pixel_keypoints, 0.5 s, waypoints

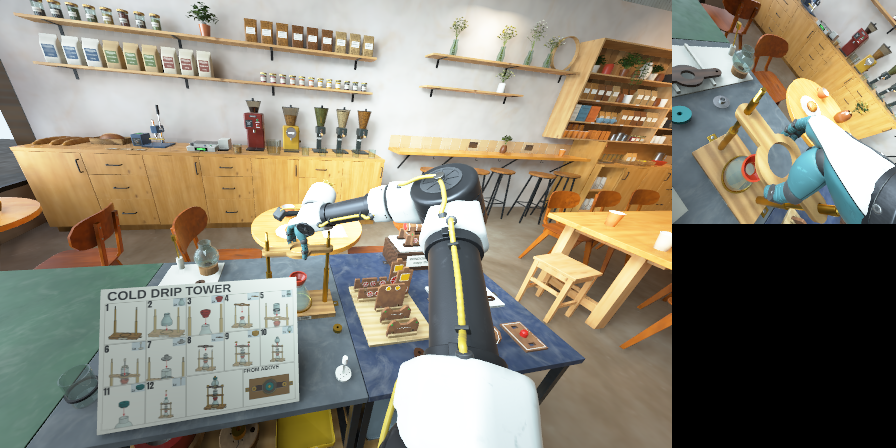R -119 78 763, -5 90 44, -54 -39 75, 76, tips 15 2 124, 24 93 125, 6 94 125, -10 43 56, -22 42 51. Base. Head -57 23. Camera 1416, 7 -90 -43

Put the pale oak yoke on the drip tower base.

R461511537467569544457550526t501525498i498487501m500488499r500500500l501499501 B500500500 E500500
